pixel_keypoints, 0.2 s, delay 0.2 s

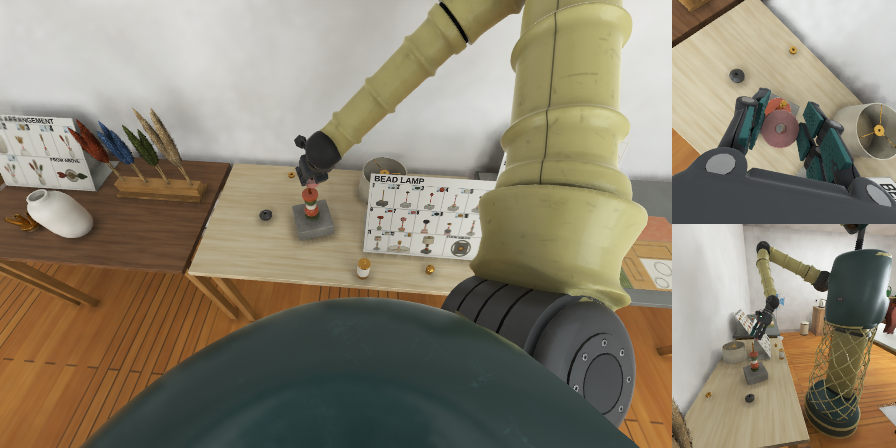R -79 -154 856, -23 6 97, 91 -35 24, 45. Base. Head -30 55. Camera 918, 0 -57 -82

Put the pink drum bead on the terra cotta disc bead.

R476400524462421522478412519 B500500500 E501500
